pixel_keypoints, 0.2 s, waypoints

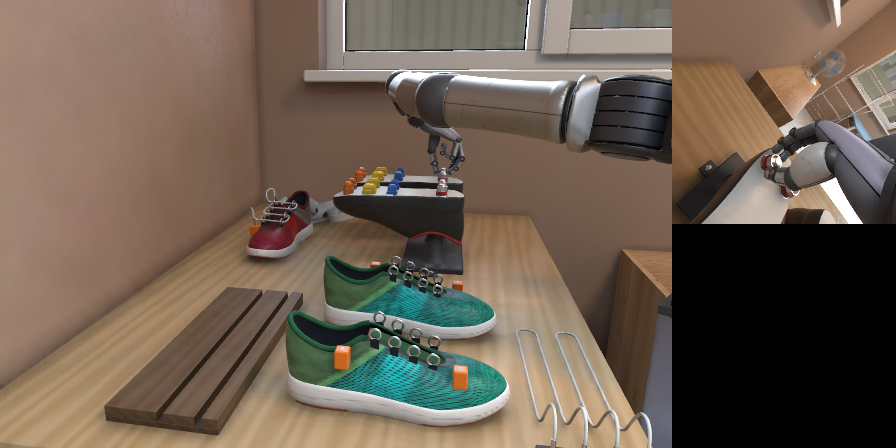R 238 -122 1224, 1 96 27, 100 2 -10, 16, tips 12 24 105, 20 53 105, 5 52 105, -8 36 47. Base. Camera 382, 0 -96 -27

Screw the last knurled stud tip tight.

R610334500598417492615415508t501496500i500505500m500506500r500500502 B500500500
